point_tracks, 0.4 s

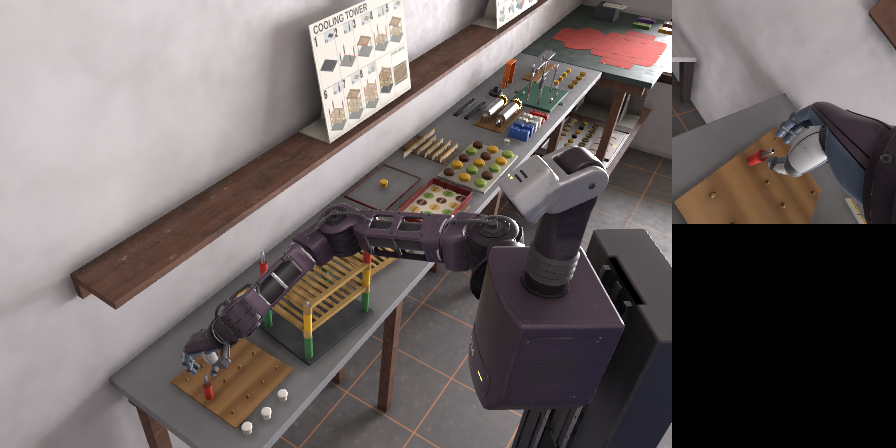R -277 306 1225, -1 79 61, -96 -18 22, 28, tips 12 19 105, 20 60 106, 6 60 105, -8 34 56, -18 33 50. Base. Camera 1090, 1 -79 -61
0: (194.7, 330.1, 1.152)
1: (213.2, 371.7, 1.220)
2: (192.4, 366.4, 1.230)
3: (0.012, 0.019, 0.105)
4: (0.020, 0.060, 0.106)
5: (0.006, 0.060, 0.105)
6: (-0.008, 0.034, 0.056)
7: (-0.018, 0.033, 0.050)
base: (0.000, 0.000, 0.000)

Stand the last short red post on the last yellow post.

0: (195.4, 333.4, 1.157)
1: (213.7, 374.6, 1.225)
2: (192.9, 369.3, 1.236)
3: (0.013, 0.019, 0.105)
6: (-0.008, 0.034, 0.055)
